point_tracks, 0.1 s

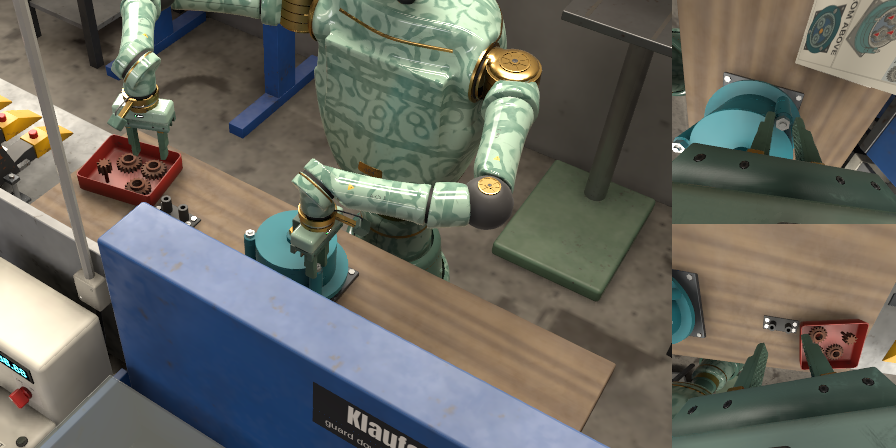R -377 -149 1804, -2 71 71, -98 -15 12, 48. L -37 79 1688, -3 71 71, -52 59 -62, 26. Base. Camera 1404, 3 -71 -71
0: (141.4, 102.0, 1.719)
1: (165.1, 151.8, 1.800)
2: (133.1, 147.1, 1.808)
10: (316.5, 219.8, 1.604)
11: (308.9, 272.3, 1.674)
12: (321.8, 257.1, 1.703)
base: (0.000, 0.000, 0.000)

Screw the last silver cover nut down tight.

0: (141.5, 102.0, 1.719)
1: (165.3, 151.8, 1.800)
2: (133.2, 147.1, 1.808)
10: (316.1, 219.7, 1.603)
11: (314.0, 273.6, 1.671)
12: (316.4, 255.7, 1.704)
